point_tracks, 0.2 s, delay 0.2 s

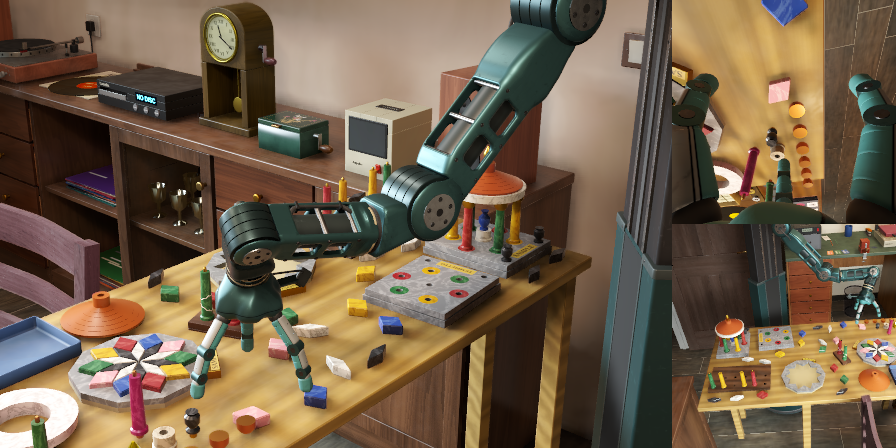R -120 205 1339, -1 94 34, 14 34 -93, 148, tips 0 -84 153, 73 42 153, -73 42 153. Base. Camera 1615, 0 -93 -37
0: (247.6, 291.0, 1.298)
1: (246.4, 342.3, 1.418)
2: (252.8, 400.3, 1.261)
3: (0.000, -0.084, 0.153)
4: (0.073, 0.042, 0.153)
5: (-0.073, 0.042, 0.153)
base: (0.000, 0.000, 0.000)

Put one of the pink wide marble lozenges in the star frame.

0: (250.0, 290.2, 1.303)
1: (247.6, 339.3, 1.424)
2: (258.8, 398.9, 1.270)
